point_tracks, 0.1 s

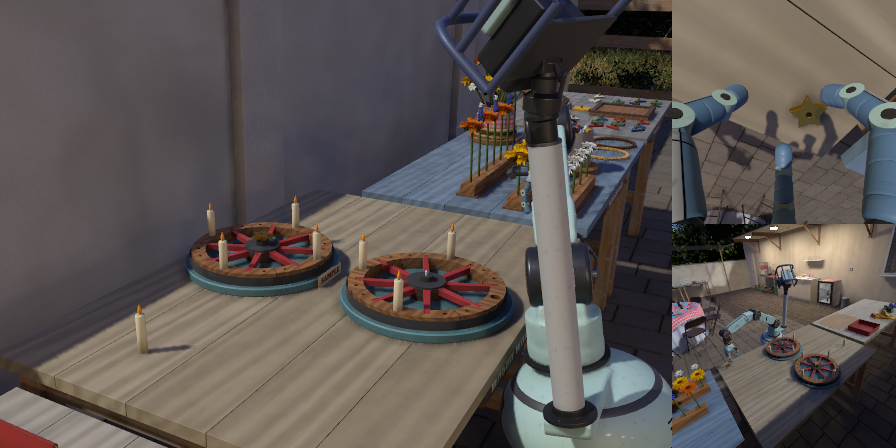R 567 -29 2035, -1 94 35, 49 -30 82, 70, tips 0 -43 147, 37 22 147, -37 21 146. Base. Camera 753, 1 -94 -34
0: (543.3, 171.4, 1.993)
1: (534.3, 217.5, 1.998)
2: (542.6, 208.2, 2.072)
3: (0.000, -0.043, 0.147)
4: (0.037, 0.022, 0.147)
5: (-0.037, 0.021, 0.146)
base: (0.000, 0.000, 0.000)

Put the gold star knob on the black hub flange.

0: (553.1, 175.2, 2.030)
1: (544.4, 220.5, 2.036)
2: (552.3, 211.2, 2.109)
